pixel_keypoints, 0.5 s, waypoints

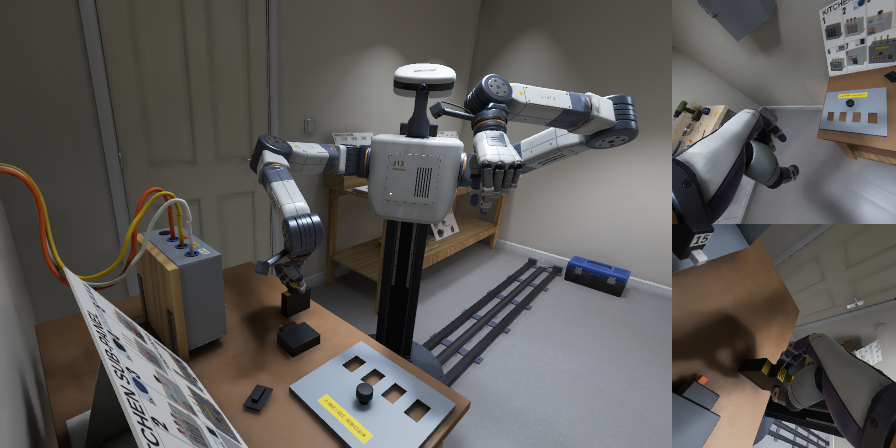R -102 154 846, 24 81 54, -68 -26 69, 28, tips 15 24 124, 23 68 125, 6 66 125, -10 40 66, -21 39 60. L 278 -40 653, -4 95 31, 7 -31 95, 26, tips 15 -19 125, 15 -75 125, 6 -43 74, -10 -40 66, -22 -39 59. Base. Camera 497, 4 -95 -32

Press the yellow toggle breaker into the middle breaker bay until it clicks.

R443535500464595503454586497t500501500i500492500m500497500r500501500l500501499 L653373500638463504646474495t500500500i500500500m500500500r500500500l500500500 B500500500
